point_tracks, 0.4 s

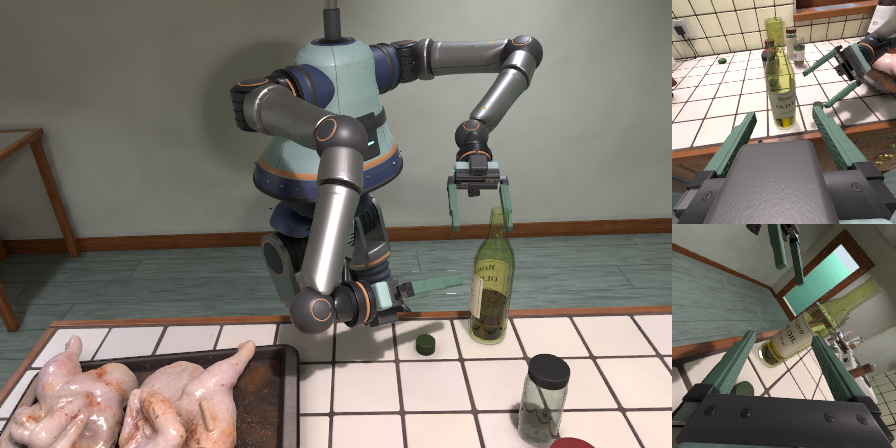R 168 104 855, 88 -10 46, 41 -31 -86, 80. L 261 0 929, -8 79 -61, -99 -1 12, 80. Camera 1539, -6 -87 -49
0: (375.0, 297.9, 0.800)
1: (419.9, 291.6, 0.898)
2: (455.1, 279.3, 0.812)
10: (475.0, 173.8, 1.001)
11: (452.4, 222.6, 0.934)
12: (509.6, 223.1, 0.923)

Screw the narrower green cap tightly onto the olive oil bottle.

0: (377.7, 301.7, 0.781)
1: (413.4, 304.6, 0.888)
2: (451.3, 277.7, 0.820)
10: (475.1, 173.7, 1.001)
11: (452.4, 222.5, 0.934)
12: (509.6, 223.1, 0.923)
